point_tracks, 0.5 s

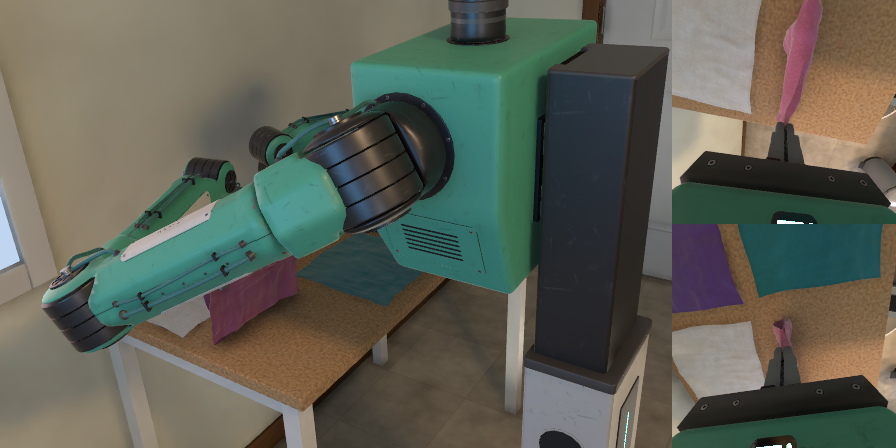R -114 40 1446, 3 89 46, 81 24 -53, 2. L -216 107 1323, 2 89 46, 81 25 -52, 2. Base. Camera 779, -8 -90 -43
0: (274.8, 188.8, 1.391)
1: (275.0, 241.0, 1.452)
2: (283.2, 243.8, 1.440)
10: (213.5, 223.3, 1.268)
11: (223.9, 282.2, 1.317)
12: (215.3, 278.7, 1.329)
base: (0.000, 0.000, 0.000)

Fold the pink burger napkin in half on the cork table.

0: (288.6, 202.0, 1.383)
1: (284.4, 252.1, 1.448)
2: (292.9, 255.8, 1.437)
10: (227.4, 238.2, 1.260)
11: (233.8, 295.5, 1.314)
12: (224.8, 290.9, 1.325)
